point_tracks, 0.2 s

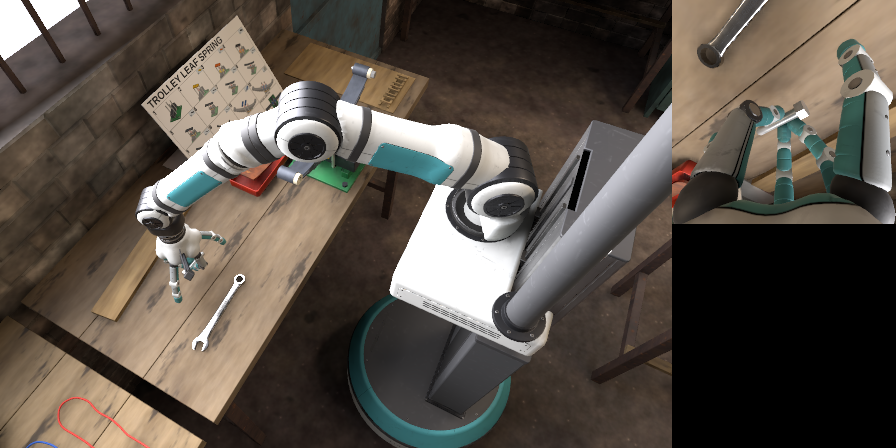R -361 100 1137, 1 53 85, -88 -39 26, 8, tips 0 -13 146, 89 -29 145, 7 10 146, -7 9 146, -89 -29 145. Base. Camera 1923, 0 -53 -85
0: (175.8, 238.9, 1.035)
1: (195.0, 265.4, 1.133)
2: (185.9, 260.7, 1.140)
3: (0.000, -0.013, 0.146)
4: (0.089, -0.029, 0.145)
5: (0.007, 0.010, 0.146)
6: (-0.007, 0.009, 0.146)
7: (-0.089, -0.029, 0.145)
base: (0.000, 0.000, 0.000)

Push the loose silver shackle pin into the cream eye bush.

0: (170.9, 230.7, 1.005)
1: (189.7, 257.9, 1.104)
2: (183.1, 254.5, 1.109)
3: (0.000, 0.000, 0.138)
5: (0.001, 0.001, 0.139)
6: (0.000, -0.001, 0.139)
7: (-0.090, -0.029, 0.145)
